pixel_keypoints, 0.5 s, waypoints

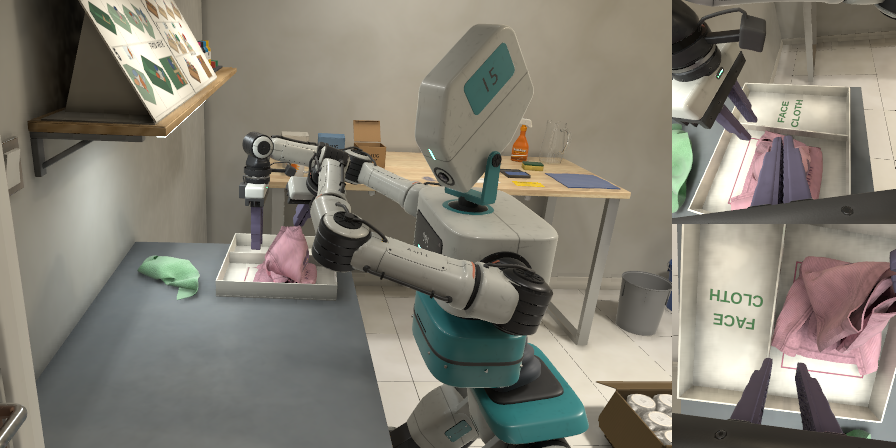R -209 48 1510, -5 95 32, 2 32 -95, 32. L -92 -10 1426, -33 47 82, 93 1 36, 2. Base. Camera 632, 5 -94 -33

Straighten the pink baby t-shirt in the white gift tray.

R421471496422530497419541497 L484455500474493500462492498
